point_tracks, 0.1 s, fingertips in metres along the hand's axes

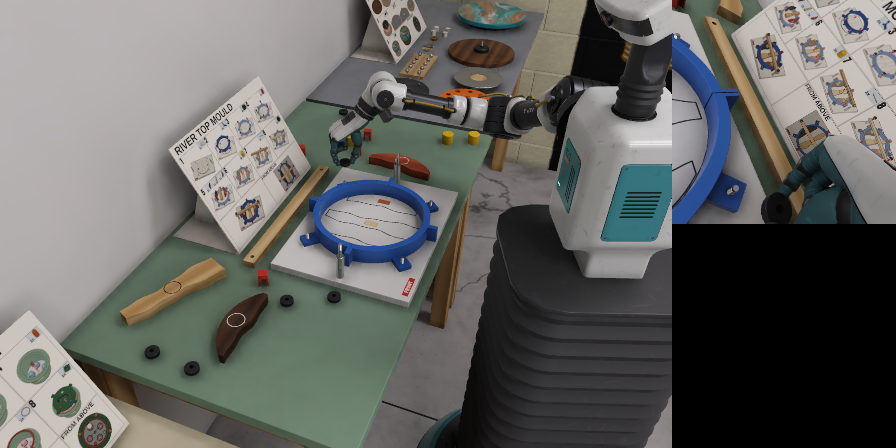R 24 -172 1655, 1 78 62, -97 15 -17, 12, tips 15 28 124, 15 65 126, 6 44 64, -10 41 57, -22 41 52. Base. Camera 970, -1 -79 -61
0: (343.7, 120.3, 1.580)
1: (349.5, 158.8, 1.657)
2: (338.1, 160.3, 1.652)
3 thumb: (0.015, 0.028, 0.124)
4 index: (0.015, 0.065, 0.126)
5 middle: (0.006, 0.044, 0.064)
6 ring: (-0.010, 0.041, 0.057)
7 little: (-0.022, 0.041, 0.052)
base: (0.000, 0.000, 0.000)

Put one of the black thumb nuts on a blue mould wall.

0: (343.6, 130.1, 1.559)
1: (347.2, 168.8, 1.636)
2: (340.2, 170.4, 1.630)
3 thumb: (0.016, 0.043, 0.120)
4 index: (0.017, 0.050, 0.121)
5 middle: (0.006, 0.045, 0.063)
7 little: (-0.021, 0.041, 0.052)
